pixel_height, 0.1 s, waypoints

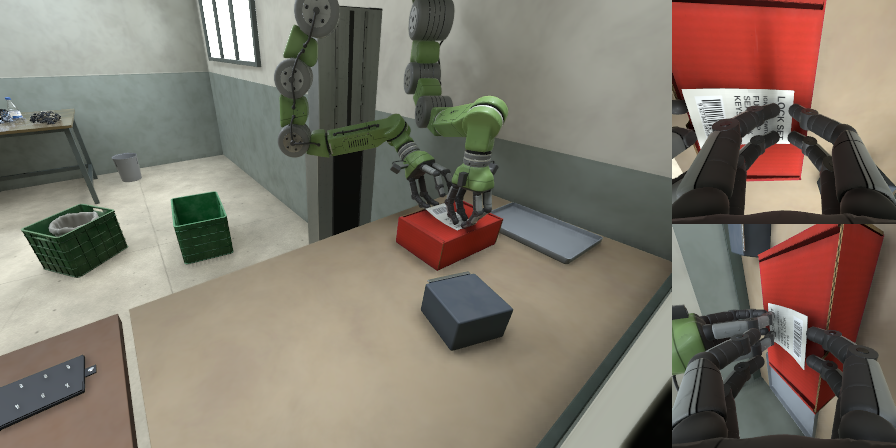R 290 365 786, 43 58 -69, -31 82 49, 50, tips 18 -33 147, 18 33 147, -18 35 146, -18 -33 147. L 339 388 703, 2 100 -4, 53 -5 -84, 9, tips 18 12 146, 18 -12 147, -18 -12 147, -18 13 147. Base. Camera 488, 0 50 87, 100 -1 0

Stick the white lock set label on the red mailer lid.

R435196122499500499501t500500500i500500500m500500500r500499500 L464219100501500500501t500500500i500500501m500500500r500500500 B500500500
